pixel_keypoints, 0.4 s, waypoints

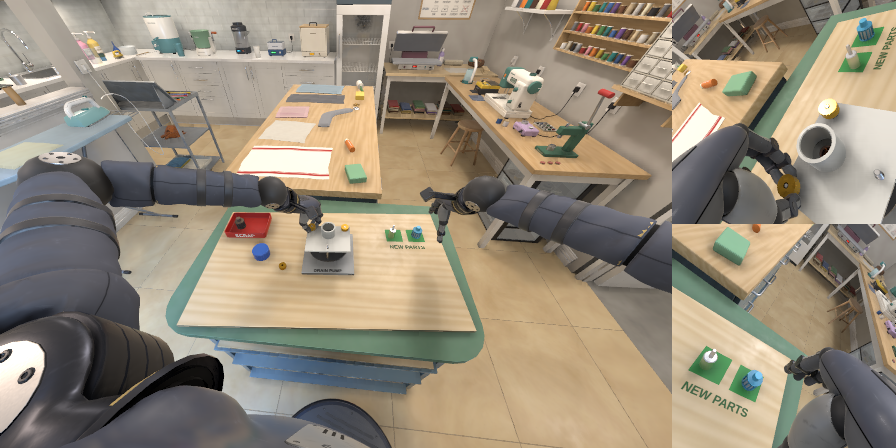R 300 -1 669, 1 70 72, 14 -71 69, 96, tips 15 -12 123, 21 106 124, 4 106 125, -13 107 122, -28 104 102. L -78 7 710, 0 70 72, -56 59 -58, 15, tips 15 -33 123, 24 -63 125, 6 -63 124, -10 -40 61, -21 -39 55. Base. Head 22 46. Camera 647, 0 -70 -72

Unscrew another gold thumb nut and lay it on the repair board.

R613450500 L471458500475505505474498496t502480492i498512496m499512495r500499497l500499498 B500500500
